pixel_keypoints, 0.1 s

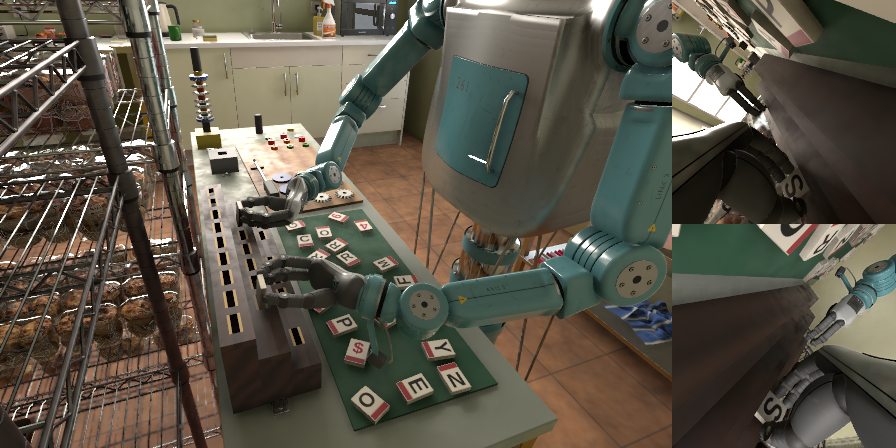R -176 -25 745, -92 6 -38, 35 56 -76, 28, tips 15 23 125, 21 67 125, 4 66 125. L -99 93 562, -93 5 -36, 33 52 -79, 28, tips 14 -24 125, 21 -67 126, 4 -67 126. Base. Camera 501, 3 -85 -53

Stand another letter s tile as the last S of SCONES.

R468474497407473491410487506t500504499i500498499m500498499 L506579500434604513429582492t500495499i500503500m500501500 B500500500
